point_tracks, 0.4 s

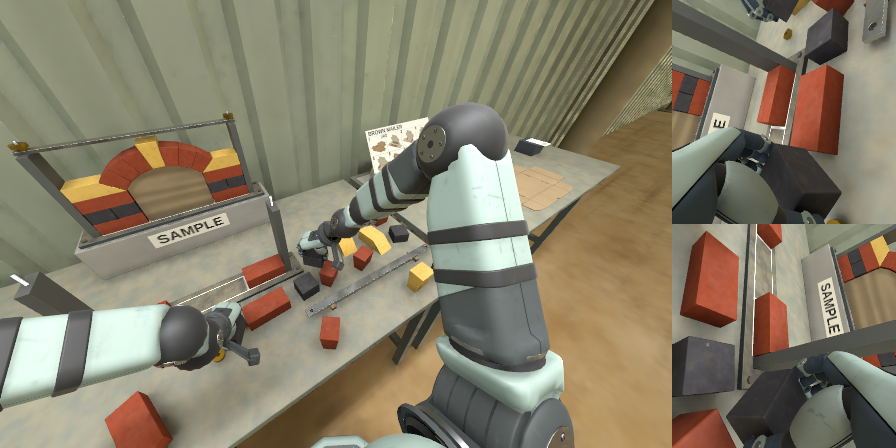R -64 95 668, 6 58 81, -97 -15 18, 53, tips 13 6 105, 18 72 105, 3 72 105, -11 71 102. L -244 248 521, -25 74 62, 4 65 -76, 53, tips 13 -6 105, 18 -71 105, 3 -71 105, -11 -71 102. Base. Head -32 41. Camera 614, 0 -76 -65
0: (307.0, 233.0, 0.570)
1: (325.4, 257.1, 0.661)
2: (302.1, 252.7, 0.674)
3: (0.013, 0.006, 0.105)
4: (0.018, 0.072, 0.105)
5: (0.003, 0.072, 0.105)
6: (-0.011, 0.071, 0.102)
10: (227.5, 302.7, 0.446)
11: (224.9, 346.3, 0.493)
12: (234.7, 314.7, 0.548)
13: (0.013, -0.006, 0.105)
14: (0.018, -0.071, 0.105)
15: (0.003, -0.071, 0.105)
16: (-0.011, -0.071, 0.102)
base: (0.000, 0.000, 0.000)
head: (-0.563, 0.710)

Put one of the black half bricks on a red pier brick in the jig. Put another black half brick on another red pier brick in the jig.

0: (280.8, 247.8, 0.532)
1: (302.6, 273.6, 0.617)
2: (286.0, 265.6, 0.638)
3: (0.013, 0.039, 0.098)
4: (0.018, 0.054, 0.103)
5: (0.004, 0.060, 0.103)
6: (-0.010, 0.067, 0.101)
10: (181.7, 294.8, 0.451)
11: (186.4, 337.2, 0.501)
12: (192.7, 313.2, 0.543)
13: (0.013, -0.039, 0.098)
14: (0.017, -0.053, 0.102)
15: (0.003, -0.061, 0.103)
16: (-0.010, -0.066, 0.102)
